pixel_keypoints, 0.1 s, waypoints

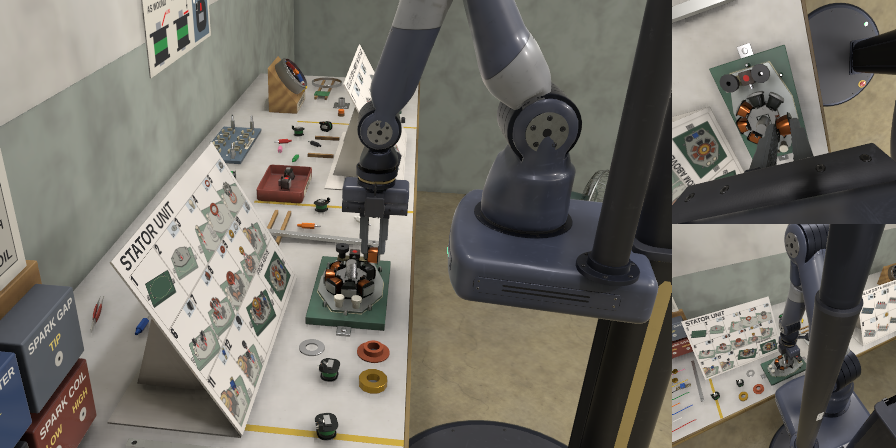R 66 38 1193, -2 89 46, 99 6 -8, 19. Base. Camera 1483, 2 -89 -46

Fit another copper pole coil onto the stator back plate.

R540454505527545504546547505 B499500500
